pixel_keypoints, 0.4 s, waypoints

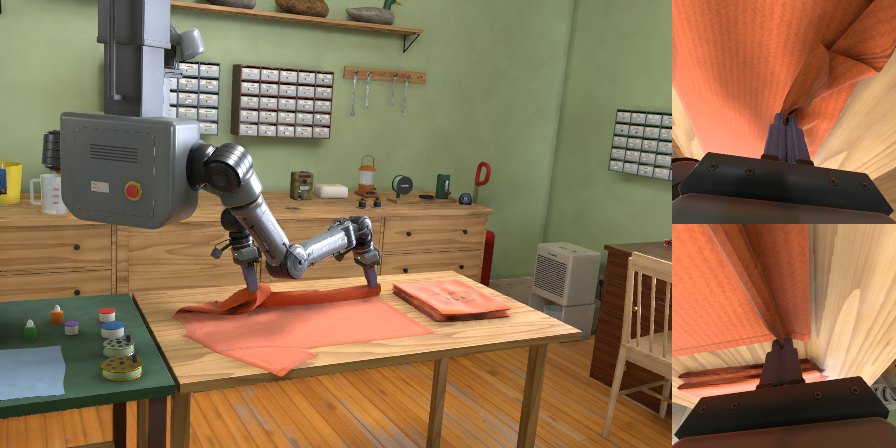R 123 199 2237, 24 91 33, -43 -20 88, 3. L -246 185 1977, 21 96 20, -46 -8 88, 6. Base. Camera 692, 7 -98 -20

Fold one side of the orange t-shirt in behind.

R528546498537594500535594496 L409552494416608496420611493 B500500501
